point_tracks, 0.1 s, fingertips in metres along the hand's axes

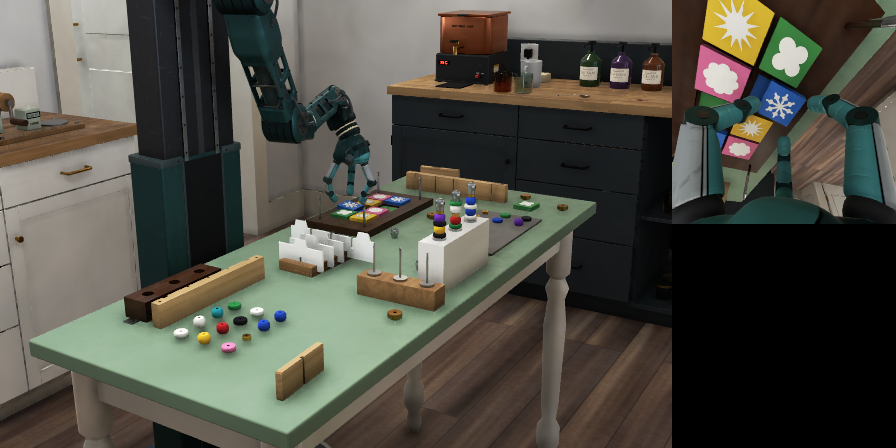R 33 -74 2188, -5 93 36, -83 -24 51, 63, tips 0 -40 152, 35 20 152, -34 20 152. Base. Camera 644, -2 -95 -30
0: (350.8, 148.9, 2.145)
1: (361.8, 197.8, 2.167)
2: (334.7, 190.4, 2.209)
3 thumb: (0.000, -0.040, 0.152)
4 index: (0.035, 0.020, 0.152)
5 middle: (-0.034, 0.020, 0.152)
base: (0.000, 0.000, 0.000)

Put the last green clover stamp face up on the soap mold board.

0: (346.9, 146.6, 2.155)
1: (362.9, 193.8, 2.177)
2: (335.9, 189.2, 2.221)
3 thumb: (0.000, -0.040, 0.153)
4 index: (0.034, 0.020, 0.152)
